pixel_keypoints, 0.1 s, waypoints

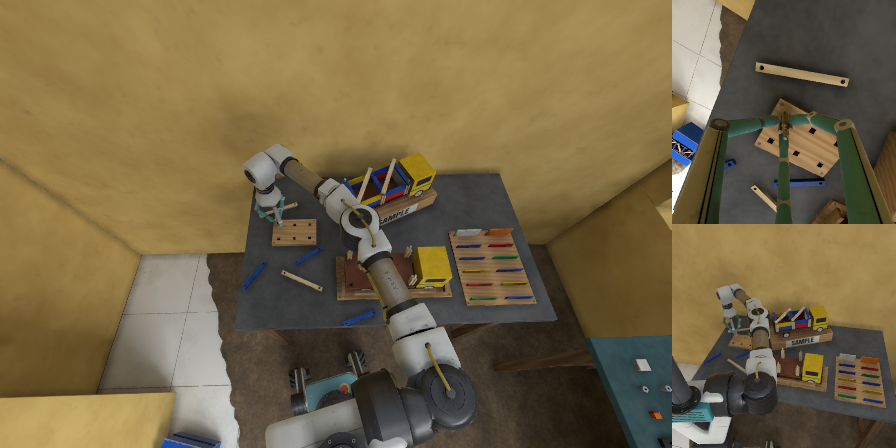R -228 -17 1103, 0 49 87, 100 -2 1, 17, tips 0 -15 198, 13 7 199, -13 7 199. Base. Camera 1810, 0 -49 -87

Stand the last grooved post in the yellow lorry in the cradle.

R434466500437492500443492500t500510497i486493495m514493495 B500499500
